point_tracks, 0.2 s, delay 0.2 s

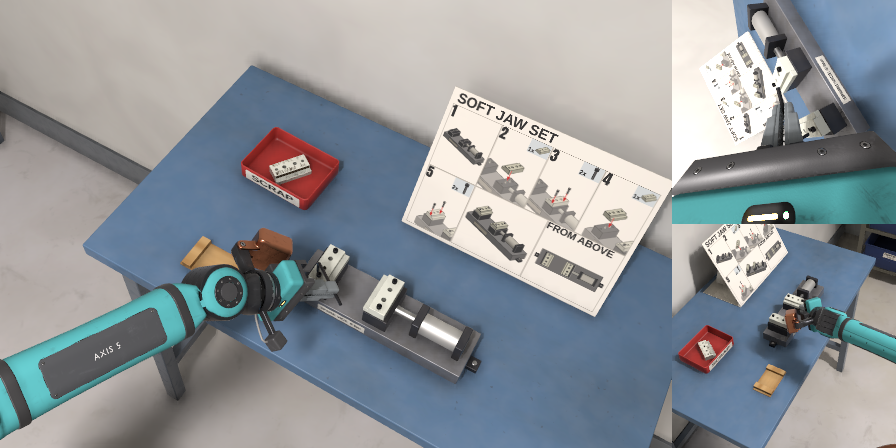R -12 113 1251, 78 3 63, -51 63 59, 4. Camera 1240, 5 -56 -83
0: (269.5, 290.5, 1.175)
1: (331.3, 284.8, 1.244)
2: (324.2, 292.9, 1.258)

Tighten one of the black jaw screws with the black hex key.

0: (268.8, 288.4, 1.181)
1: (330.8, 286.9, 1.248)
2: (324.8, 293.7, 1.260)
